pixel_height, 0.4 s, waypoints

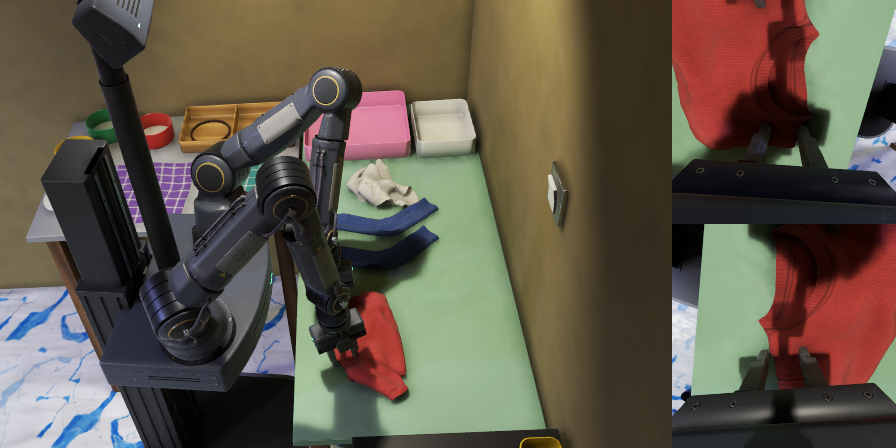R -61 1348 1013, 10 99 4, 92 -11 37, 39. L -79 1349 1164, 12 99 -5, -99 12 -2, 36. Base. Camera 1368, -4 68 73, 100 6 0

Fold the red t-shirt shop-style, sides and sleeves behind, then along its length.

R344356017 L335304018500500500499 B500500500
